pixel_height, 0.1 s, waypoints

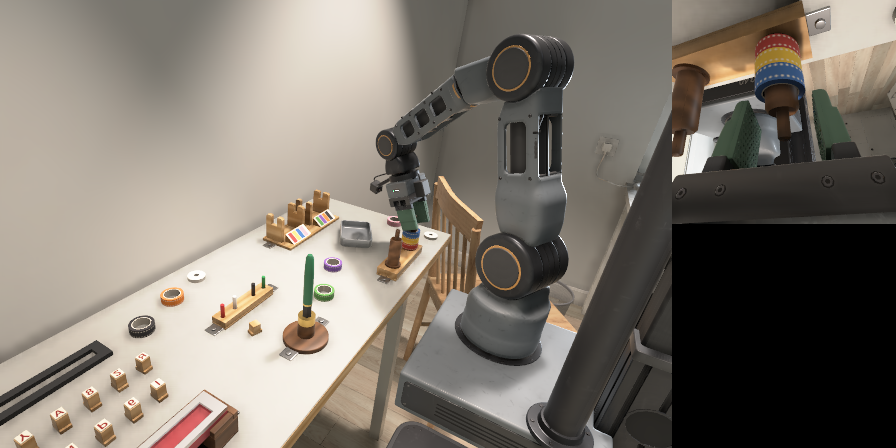R 217 401 868, 33 91 -26, 61 0 79, 48. Base. Camera 494, 3 44 90, 100 -7 0

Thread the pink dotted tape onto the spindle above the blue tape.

R418197148500500500514 B500500500
